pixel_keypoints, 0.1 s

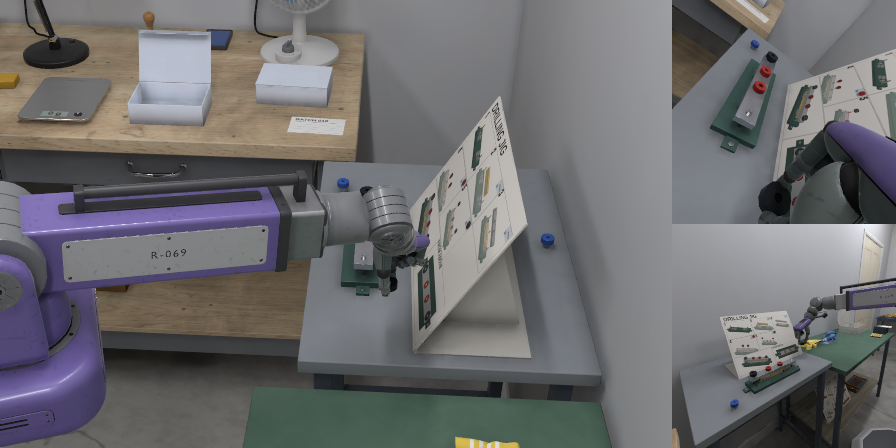R 89 92 1460, -1 83 56, 32 -53 79, 7, tips 17 26 122, 15 64 123, 7 33 70, -8 29 64, -17 31 56. Base. Camera 1844, 1 -82 -57

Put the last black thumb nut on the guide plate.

R544461529540556531543546526t502519494i502484496m500500500r500500499l500500501 B500500500
